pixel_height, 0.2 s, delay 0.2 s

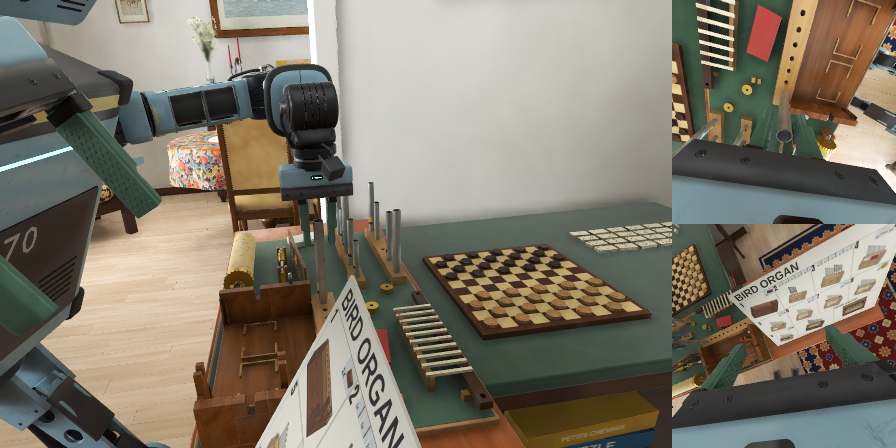R -144 89 227, 50 87 7, -5 11 -99, 110. L -41 272 658, 0 100 0, -99 0 -14, 29. Base. Camera 453, -2 36 93, 100 5 0

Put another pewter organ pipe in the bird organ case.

R091238365 L317213221500500500500 B500500500
